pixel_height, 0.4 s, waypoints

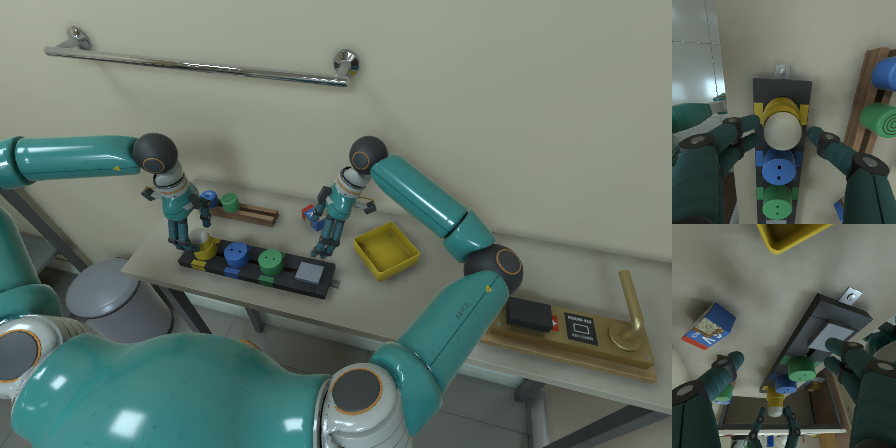R -64 627 525, -47 88 -6, 13 0 -99, 89, tips 0 -54 146, 12 53 146, -12 53 147. L -337 620 528, -1 100 4, 27 -3 96, 52, tips 0 35 146, 12 -34 146, -12 -34 147. Base. Camera 705, -3 75 66, 100 4 0

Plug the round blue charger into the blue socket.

R317233078500500500501t500500500i500500501m500500500 L182209137500500500498t500500500i500500500m500501500 B500500500
